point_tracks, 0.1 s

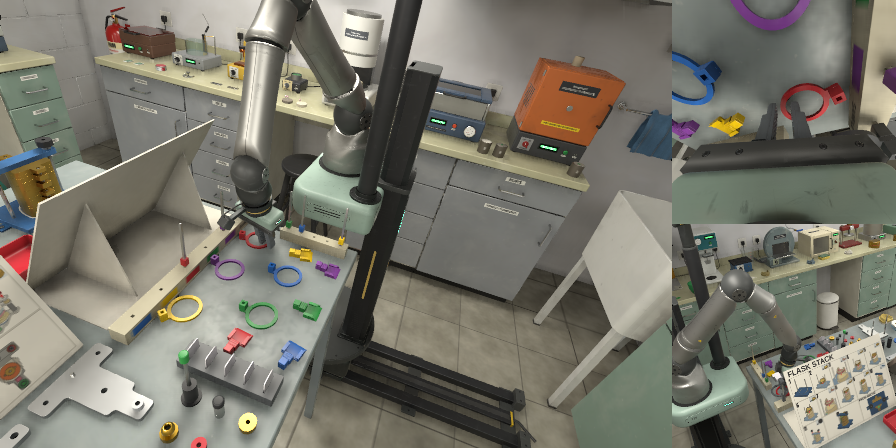R -175 43 885, 1 66 75, -82 -42 38, 18. Base. Camera 591, 14 -80 -58
0: (257.5, 206.7, 0.796)
1: (271.4, 243.2, 0.878)
2: (260.1, 236.6, 0.893)
base: (0.000, 0.000, 0.000)

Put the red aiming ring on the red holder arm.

0: (257.5, 206.6, 0.796)
1: (268.7, 241.6, 0.882)
2: (262.8, 238.1, 0.889)
